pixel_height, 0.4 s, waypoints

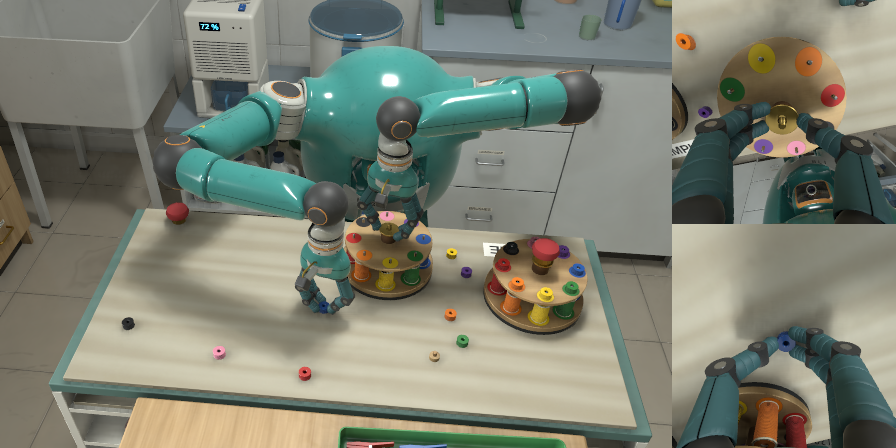R -12 894 810, -1 100 0, -88 -1 47, 10, tips 0 -14 145, 12 13 146, -12 13 146. L 105 806 924, -1 100 0, -92 -1 39, 28, tips 0 22 144, 12 -22 146, -12 -24 146. Base. Camera 920, 1 65 76, 100 -1 0

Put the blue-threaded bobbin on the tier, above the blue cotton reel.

R324303026500501499490t500508497i500492497m500494498 L387226115500500500509t500504500i500494500m500494500 B500500500
